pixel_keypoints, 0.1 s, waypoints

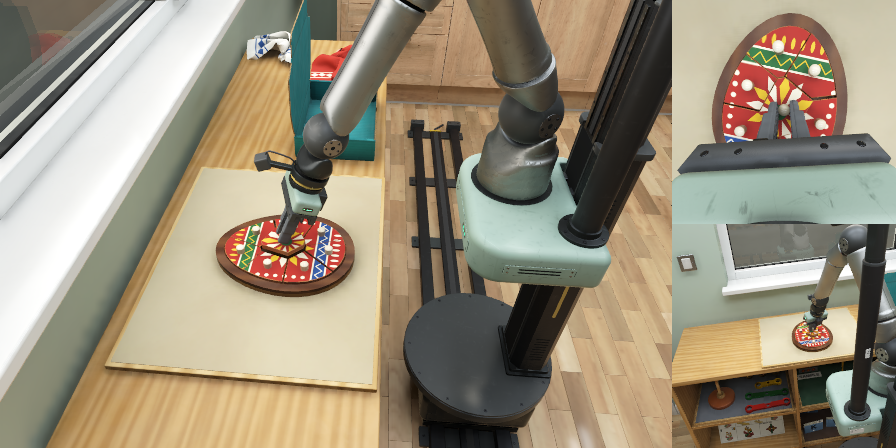R -100 17 987, -37 74 57, -20 -66 72, 15. Base. Camera 739, 0 -74 -67

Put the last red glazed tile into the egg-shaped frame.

R468446508448524513446513502 B500500500
